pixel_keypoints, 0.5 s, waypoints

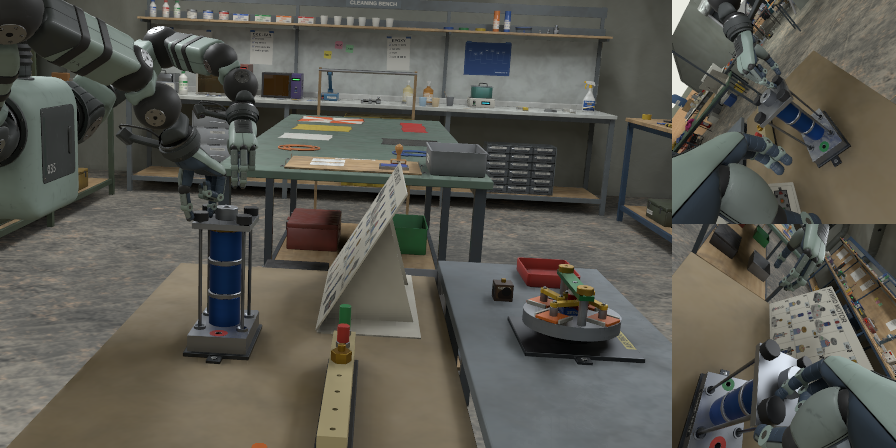R -222 -19 1309, -4 98 21, 64 -13 76, 18, tips 13 18 104, 14 60 106, 5 37 56, -8 35 50. L -192 -86 1556, -4 98 21, -21 -22 95, 52, tips 12 -7 105, 20 -71 105, 5 -71 105, -9 -34 55. Base. Camera 502, 4 -98 -21

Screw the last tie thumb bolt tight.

R365372500368485497362477504t500500500i499500500m500500506r500499505 L402340500400428502403437498t500500500i500499500m500499500r500500500 B500500500
